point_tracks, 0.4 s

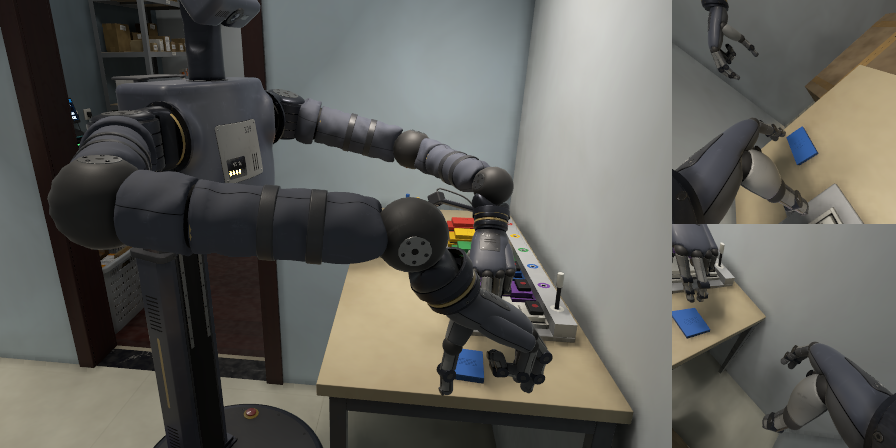R 176 184 553, 1 94 34, 99 -5 12, 79, tips 15 0 125, 24 93 126, 6 94 126, -10 40 66, -21 39 60. L 254 146 852, 1 94 34, 24 -34 91, 96, tips 15 10 124, 24 -102 126, 6 -104 125, -10 -40 66, -22 -39 60. Base. Camera 1346, -1 -94 -34
0: (495.9, 287.9, 0.512)
1: (444.2, 383.1, 0.547)
2: (524.6, 375.7, 0.558)
3: (0.015, 0.000, 0.125)
4: (0.024, 0.093, 0.126)
5: (0.006, 0.094, 0.126)
6: (-0.010, 0.040, 0.066)
7: (-0.021, 0.039, 0.060)
10: (481.7, 242.6, 0.811)
11: (474.2, 288.9, 0.905)
12: (476.2, 320.6, 0.800)
13: (0.015, 0.010, 0.124)
14: (0.024, -0.102, 0.126)
15: (0.006, -0.104, 0.125)
16: (-0.010, -0.040, 0.066)
17: (-0.022, -0.039, 0.060)
base: (0.000, 0.000, 0.000)

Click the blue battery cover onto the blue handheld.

0: (495.7, 288.0, 0.512)
1: (443.8, 383.2, 0.547)
2: (524.7, 375.7, 0.559)
10: (476.2, 264.0, 0.766)
11: (469.8, 311.0, 0.859)
12: (470.3, 347.0, 0.754)
13: (0.015, 0.009, 0.124)
14: (0.024, -0.103, 0.126)
16: (-0.010, -0.041, 0.066)
17: (-0.021, -0.039, 0.060)
